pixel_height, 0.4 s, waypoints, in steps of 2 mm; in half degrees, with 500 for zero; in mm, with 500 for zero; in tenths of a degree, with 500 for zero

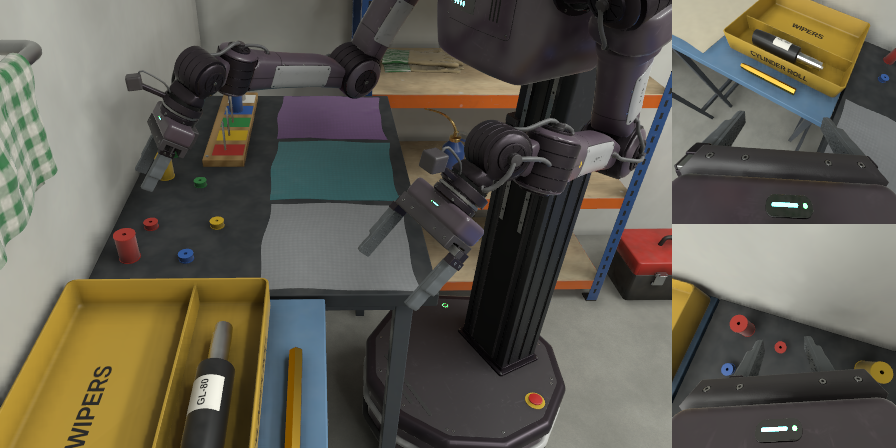R -329 518 863, -52 82 -24, -41 0 91, 57. L 79 489 571, -63 71 -32, -46 0 89, 110. Base. Camera 1422, 1 58 81, 100 -1 0

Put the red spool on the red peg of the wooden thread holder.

R127216439500490500500 L390271467 B500500500
